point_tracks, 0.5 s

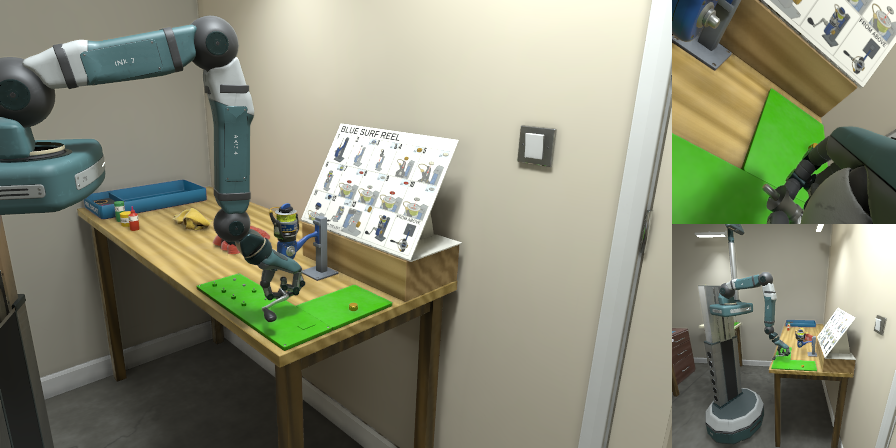R -120 177 1227, 0 95 32, 92 -13 38, 4, tips 18 33 106, 19 60 108, 6 45 63. Base. Camera 1391, 0 -95 -30
0: (281.8, 250.9, 1.189)
1: (278.3, 299.9, 1.222)
2: (288.3, 298.0, 1.232)
3: (0.018, 0.033, 0.106)
4: (0.019, 0.060, 0.108)
5: (0.006, 0.045, 0.063)
base: (0.000, 0.000, 0.000)

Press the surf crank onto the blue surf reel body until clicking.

0: (281.5, 239.6, 1.182)
1: (278.9, 289.2, 1.215)
2: (287.1, 287.7, 1.223)
3: (0.018, 0.037, 0.104)
4: (0.020, 0.054, 0.105)
